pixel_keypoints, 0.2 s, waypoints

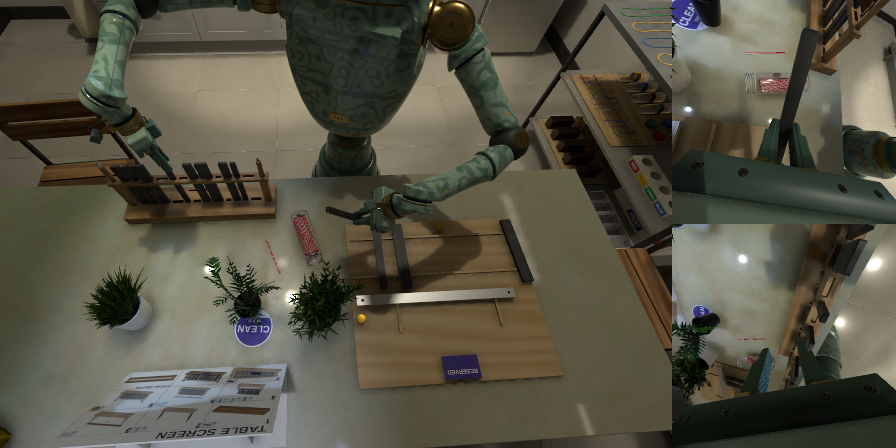R -452 -162 897, 23 55 80, -49 -65 59, 36. L 62 -16 957, -62 21 75, 4 -95 30, 15. Base. Camera 1013, 2 -48 -88

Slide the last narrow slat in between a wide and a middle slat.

R319359491356418484349405488 L533471493501480486500490489 B500500500
